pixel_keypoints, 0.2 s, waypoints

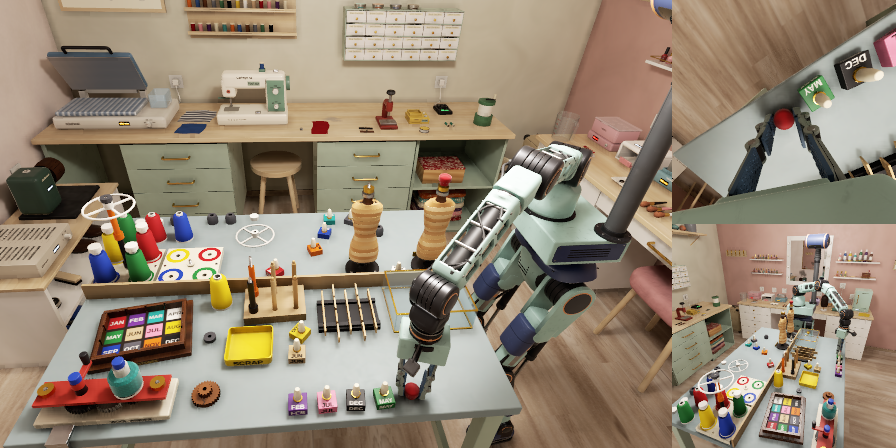R 166 355 891, -3 82 57, -98 -14 15, 31. Base. Camera 1683, 3 -82 -57

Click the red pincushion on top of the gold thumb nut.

R583679493586737494565731493 B500500500
